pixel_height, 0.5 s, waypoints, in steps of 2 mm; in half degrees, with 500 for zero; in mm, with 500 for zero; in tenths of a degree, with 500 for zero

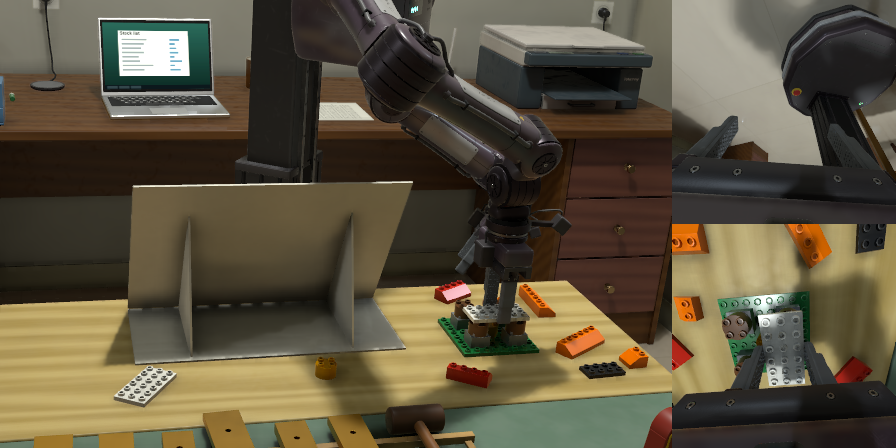R 301 669 1484, 0 100 -1, 24 0 -97, 47. L 335 829 2084, -50 87 -1, -17 -10 -98, 110. Base. Camera 1472, 2 34 94, 100 -6 0

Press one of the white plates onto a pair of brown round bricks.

R496311398500500500490 L462260321500500500500 B500500500
